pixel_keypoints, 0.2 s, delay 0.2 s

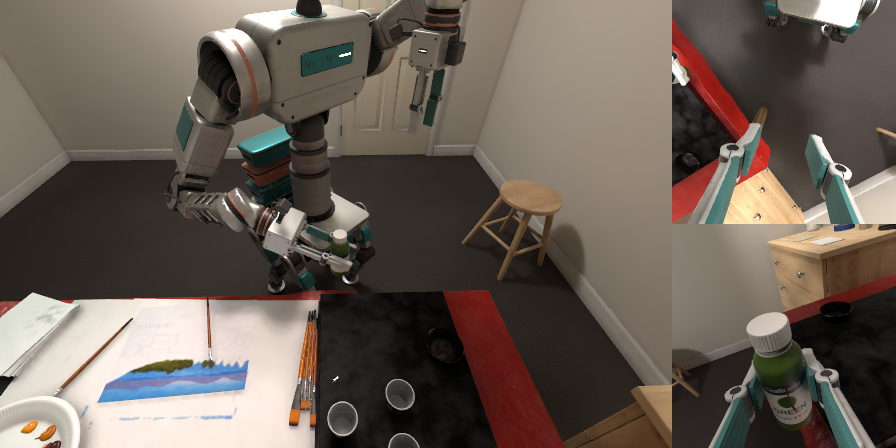R 21 72 695, 92 40 7, -23 65 -73, 39. L 195 -231 684, 0 75 66, 69 -48 54, 52. Camera 643, 0 -75 -66

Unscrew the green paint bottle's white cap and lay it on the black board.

R496493553540500576542522586 L592302543590373537573388539
